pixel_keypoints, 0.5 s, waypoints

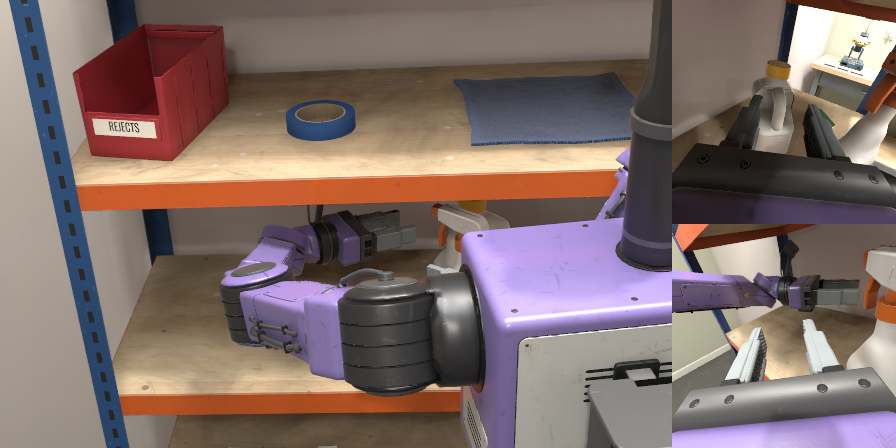R 127 86 1409, -73 -24 64, 67 -39 63, 45. L 106 4 1603, 92 -18 35, 39 42 -82, 50. Camera 1807, -6 -88 -47

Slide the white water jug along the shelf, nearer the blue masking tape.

R654697530 L499589526
